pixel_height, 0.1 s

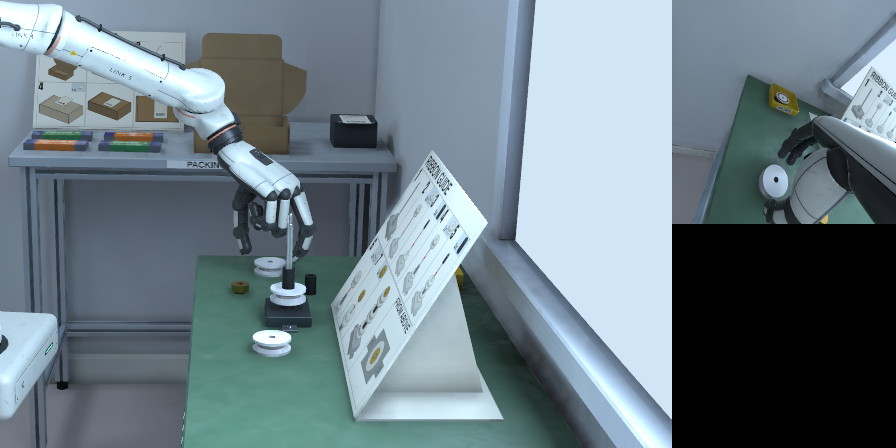R -95 575 1894, -1 100 -1, 94 1 -34, 70, tips 21 21 176, 34 112 178, 9 112 178, -14 57 94, -30 56 85. Camera 621, 1 27 96, 100 -4 0

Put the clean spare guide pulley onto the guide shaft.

R269255029500500500494t500504500i500497500m500496499r499500500l500500500
